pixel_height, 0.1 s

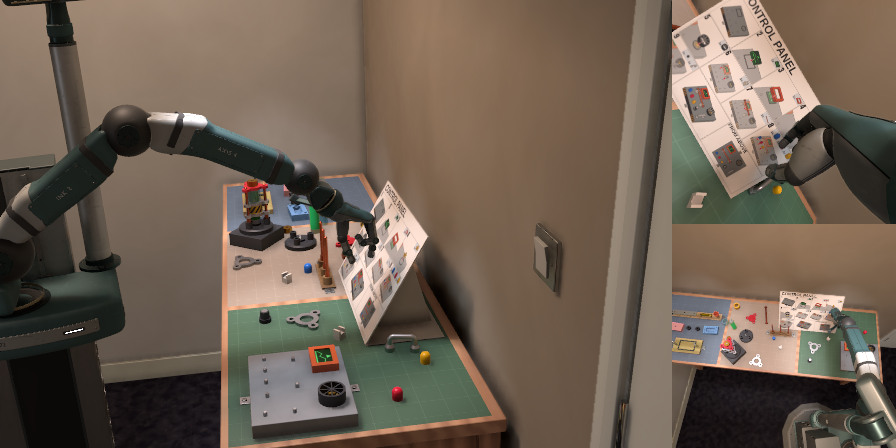R 29 666 1506, 12 99 -11, 90 -6 43, 18, tips 15 24 125, 15 69 126, 6 43 74. Base. Camera 867, -1 36 93, 100 4 0

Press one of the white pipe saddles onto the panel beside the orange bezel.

R354263179493491497499t500500500i500500500m500500500
